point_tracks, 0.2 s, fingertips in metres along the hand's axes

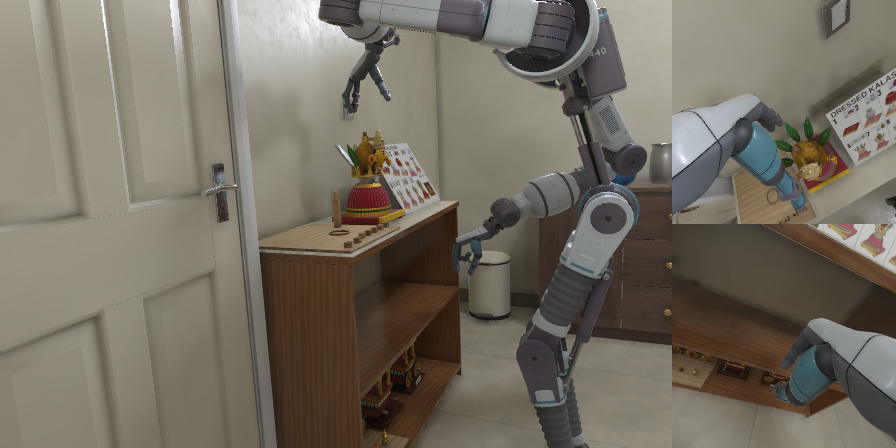R 473 164 1878, -11 99 7, -79 -13 59, 15, tips 21 33 153, 23 82 155, 9 54 93. L 117 -423 1774, 22 97 7, 81 -15 -56, 119, tips 21 14 152, 30 -129 154, 5 -130 155. Base. Camera 1119, -6 -98 -16
0: (467.4, 235.4, 1.869)
1: (467.8, 268.5, 1.868)
2: (458.9, 266.8, 1.888)
3 thumb: (0.021, 0.033, 0.153)
4 index: (0.023, 0.082, 0.155)
5 middle: (0.009, 0.054, 0.093)
10: (361.0, 67.2, 1.765)
11: (386.0, 95.7, 1.735)
12: (352.0, 106.9, 1.813)
13 thumb: (0.021, 0.014, 0.152)
14 index: (0.030, -0.129, 0.154)
15 middle: (0.005, -0.130, 0.155)
base: (0.000, 0.000, 0.000)

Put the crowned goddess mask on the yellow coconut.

done
